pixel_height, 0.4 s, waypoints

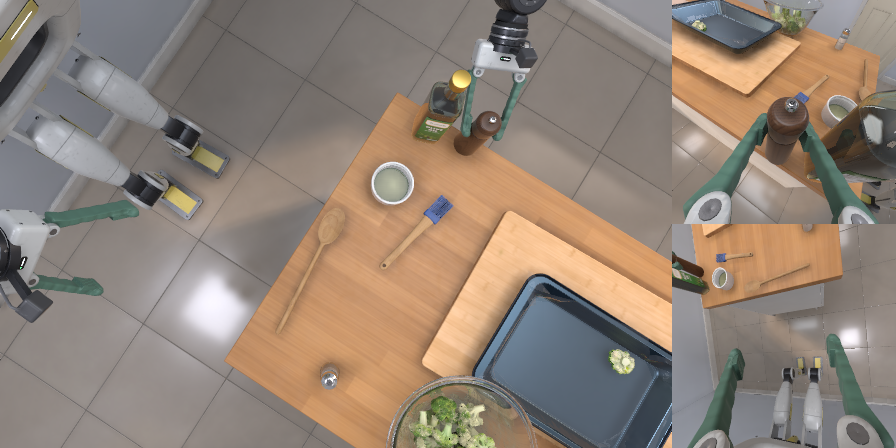R -338 704 20, 42 91 6, -48 27 -84, 124. L 290 904 259, -11 58 -81, -99 1 13, 45. Camera 1019, 0 100 8, 100 0 0

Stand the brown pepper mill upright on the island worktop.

R108248315 L486126135500500500490
